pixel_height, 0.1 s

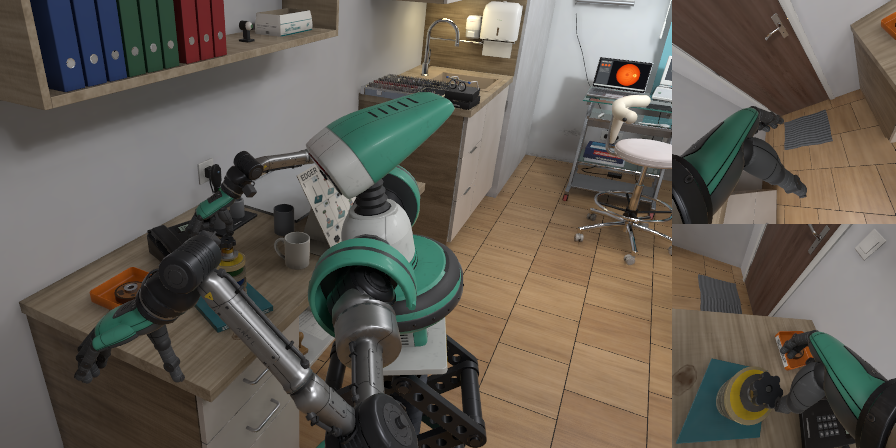R -302 705 1251, 0 100 -1, -94 -1 -34, 68, tips 5 6 123, 24 89 125, 6 89 125, -10 40 66, -22 39 60. L -264 541 589, 0 100 0, 99 0 -15, 96, tips 15 12 123, 21 -106 124, 4 -106 125, -13 -107 122, -28 -104 102. Base. Camera 914, 1 46 89, 100 -3 0

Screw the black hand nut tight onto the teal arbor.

R215244209500500500507t511493501i500500500m500500500r500500499l500500500 L136369373500500500500 B500500500
